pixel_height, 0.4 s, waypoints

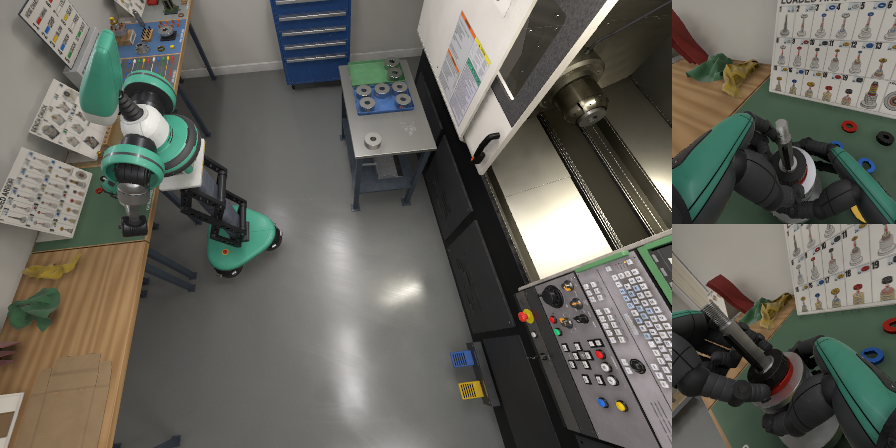R -1193 1284 808, 42 37 -83, -89 0 -45, 70, tips 15 6 124, 20 90 126, 4 91 125, -12 91 122, -27 88 110. L -1193 1234 811, -39 87 32, 65 1 76, 37, tips 16 -11 124, 15 -82 125, 7 -44 74, -10 -41 66, -21 -39 60. Base. Camera 1361, -2 90 43, 100 2 0

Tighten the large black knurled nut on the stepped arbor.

R121192077500500499485t503518499i501493500m500496500r500496500l500502499 L115186126500504499492t499495500i500505500m500500500r500500500l500500499
